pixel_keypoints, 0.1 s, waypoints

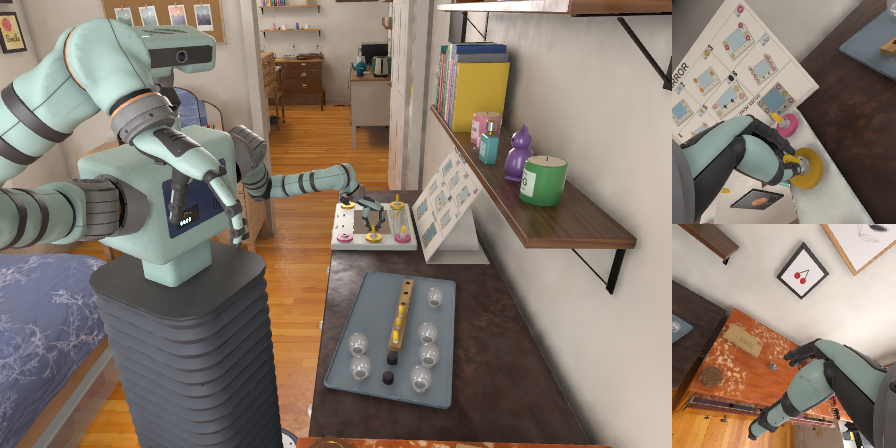R -149 1 513, 2 90 43, 88 19 -44, 81, tips 13 -10 103, 18 89 104, 3 90 105. L 123 12 1458, 4 91 40, -100 7 -4, 9, tips 13 -27 104, 18 -49 105, 4 -47 105. Base. Camera 713, -2 -90 -43

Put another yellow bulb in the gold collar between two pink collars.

R353343500339487500404513499 L536451499529503498544501499t500511500i500488500m500487500 B500500500
